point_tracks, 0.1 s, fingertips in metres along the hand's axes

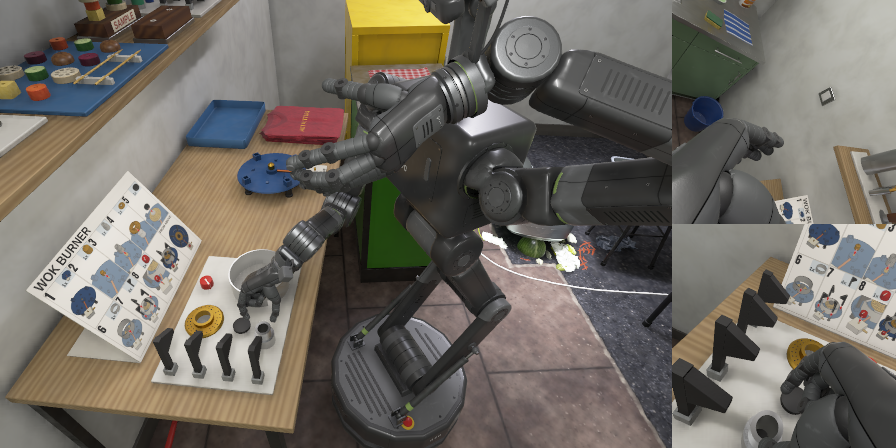R -180 216 938, -2 92 39, -99 -6 9, 30, tips 15 16 124, 15 78 126, 6 43 74, -10 40 66, -22 39 60. L -22 -111 444, -91 -12 39, 29 -87 40, 96, tips 15 12 123, 21 -106 124, 4 -106 125, -13 -107 122, -28 -104 102. Base. Camera 901, -1 -74 -68
0: (255.9, 270.3, 0.891)
1: (269.1, 315.8, 0.936)
2: (248.4, 314.1, 0.940)
3 thumb: (0.015, 0.016, 0.124)
4 index: (0.015, 0.078, 0.126)
5 middle: (0.006, 0.043, 0.074)
6 ring: (-0.010, 0.040, 0.066)
7 little: (-0.022, 0.039, 0.060)
10: (423.0, 126.7, 0.397)
11: (330.5, 85.4, 0.467)
12: (298.4, 165.8, 0.420)
13 thumb: (0.015, 0.012, 0.123)
14 index: (0.021, -0.106, 0.124)
15 middle: (0.004, -0.106, 0.125)
16 ring: (-0.013, -0.107, 0.122)
17 little: (-0.028, -0.104, 0.102)
base: (0.000, 0.000, 0.000)

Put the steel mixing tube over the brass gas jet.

0: (256.6, 273.5, 0.894)
1: (269.7, 318.9, 0.938)
2: (249.0, 317.3, 0.942)
7 little: (-0.021, 0.039, 0.060)
10: (423.1, 126.4, 0.397)
11: (330.6, 85.3, 0.467)
12: (298.5, 165.5, 0.420)
